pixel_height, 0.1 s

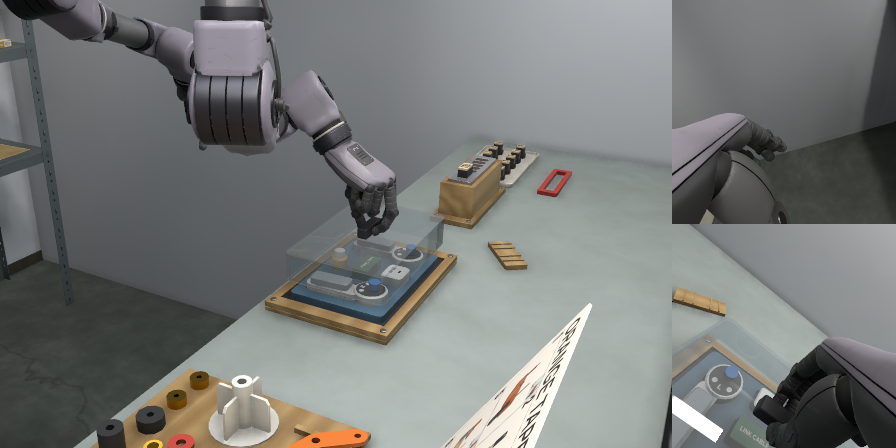R 63 458 1059, 2 100 -2, 89 -2 -46, 13, tips 15 32 124, 22 61 125, 5 60 125, -12 43 56, -28 40 51. L -262 435 1458, 0 100 0, -7 0 -100, 96, tips 15 12 123, 26 -105 124, 5 -106 125, -16 -106 122, -40 -102 103. Base. Camera 569, 1 40 92, 100 -1 0

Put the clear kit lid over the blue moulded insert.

R370224109499500500487t501515496i499492498m500492497r500500500l500500500 L208136134 B500500500
